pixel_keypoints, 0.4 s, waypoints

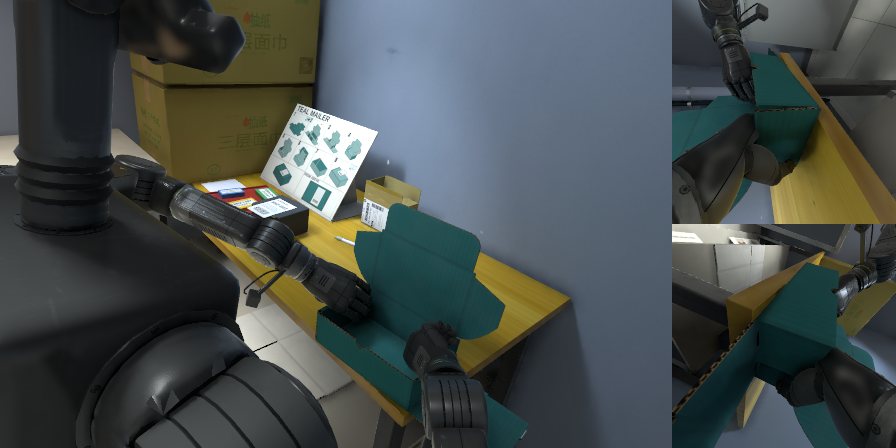R 192 226 729, 65 12 75, -68 -34 64, 0, tips 14 41 123, 21 55 126, 4 54 126, -12 43 120, -28 49 109. L 34 175 853, 47 48 74, -69 -33 65, 7, tips 15 -36 124, 21 -58 123, 4 -58 125, -13 -59 122, -27 -60 109. Base. Camera 549, 10 -90 -43

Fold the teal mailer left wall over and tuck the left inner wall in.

R573711504613703504603694504t501506498i499493497m500494497r499505503l500501500 L495578476509614483524628476t501508500i500493500m500493500r500492500l500491500 B500500500
